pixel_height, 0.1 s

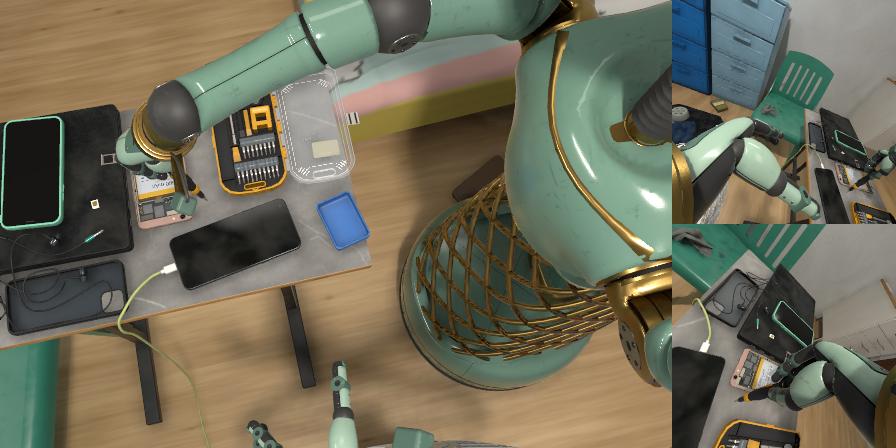R -202 747 303, 22 97 7, -96 20 20, 7, tips 13 30 104, 20 48 105, 5 51 106. L -34 641 27, -38 45 81, 78 -32 54, 81, tips 13 10 103, 18 -89 104, 3 -89 105. Camera 853, 0 95 30, 100 0 0

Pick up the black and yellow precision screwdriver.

R163173104504498496497t500502500i500500500m500498499 L297401212
